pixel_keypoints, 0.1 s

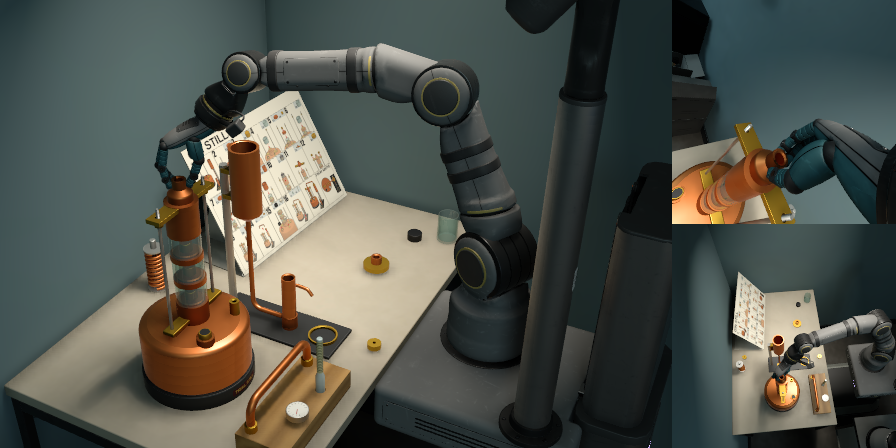R -254 -71 1433, -5 88 48, -100 -5 -2, 15, tips 14 27 103, 18 58 106, 3 51 103. Base. Camera 1841, 0 -85 -53

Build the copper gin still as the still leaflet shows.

R339331500357434499334434500t500498500i500501500m500502500
